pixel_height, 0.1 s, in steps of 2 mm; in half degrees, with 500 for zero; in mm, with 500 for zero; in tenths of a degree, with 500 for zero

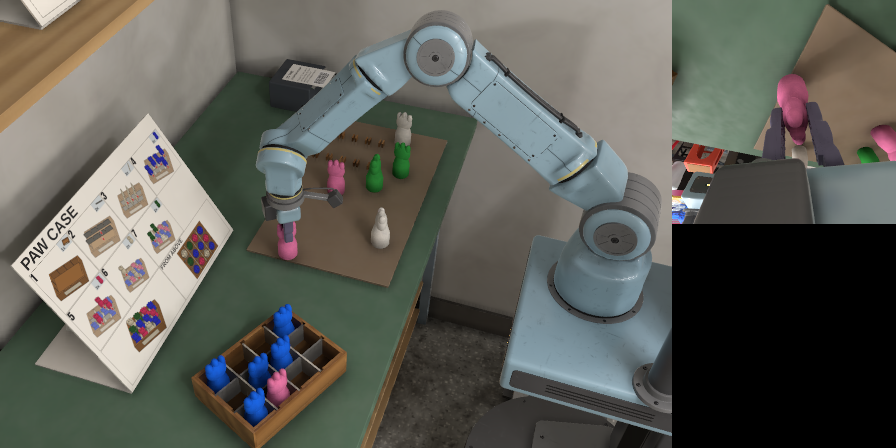R -88 981 1022, 0 100 1, -30 -1 95, 23. Base. Camera 1866, 0 68 73, 100 -1 0

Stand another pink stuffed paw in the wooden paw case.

R286220462500500500496 B500500500
